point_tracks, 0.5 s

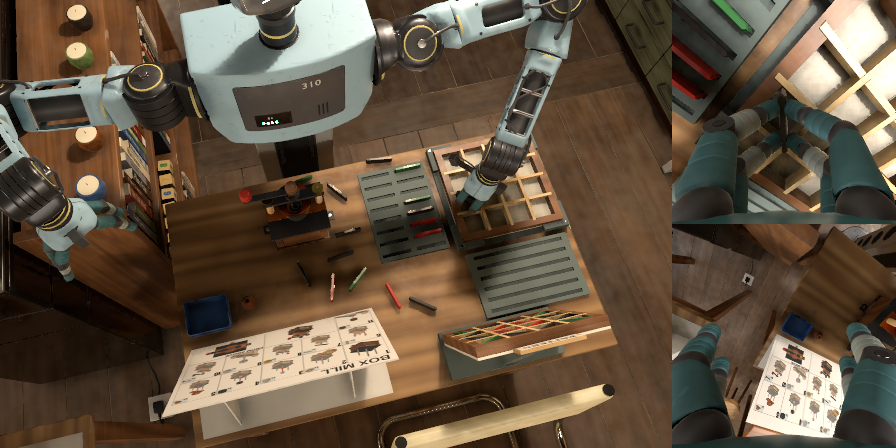R -421 33 939, 2 36 93, 73 -64 23, 112, tips 19 -66 131, 19 66 131, -19 66 131, -19 -66 131. L 321 -64 1293, -6 32 94, 55 -78 30, 0, tips 19 6 130, 19 -10 130, -19 -8 131, -19 8 130. Base. Camera 1232, -2 -36 -93
0: (58.2, 216.1, 0.827)
1: (60.5, 266.9, 0.923)
2: (123.6, 217.4, 0.954)
3: (0.019, -0.066, 0.131)
4: (0.019, 0.066, 0.131)
5: (-0.019, 0.066, 0.131)
6: (-0.019, -0.066, 0.131)
10: (485.5, 175.9, 1.180)
11: (471.3, 193.2, 1.296)
12: (467.3, 199.5, 1.290)
13: (0.019, 0.006, 0.130)
14: (0.019, -0.010, 0.130)
15: (-0.019, -0.008, 0.131)
16: (-0.019, 0.008, 0.130)
base: (0.000, 0.000, 0.000)

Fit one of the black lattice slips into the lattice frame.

0: (57.9, 216.1, 0.827)
1: (60.3, 266.8, 0.924)
2: (123.4, 217.4, 0.954)
10: (479.8, 174.3, 1.188)
11: (469.9, 193.7, 1.303)
12: (465.9, 200.0, 1.297)
13: (0.019, -0.021, 0.112)
14: (0.019, 0.032, 0.096)
15: (-0.019, 0.033, 0.095)
16: (-0.019, -0.031, 0.096)
